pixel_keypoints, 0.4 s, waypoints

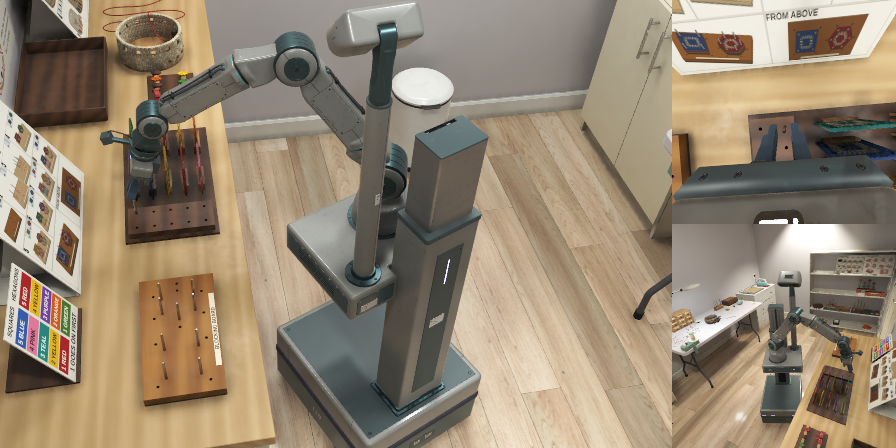R -497 -81 1949, -36 69 62, -19 -71 68, 18. Base. Camera 1458, 4 -70 -71

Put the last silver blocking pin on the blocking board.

R309409511299471511298455511 B500500500
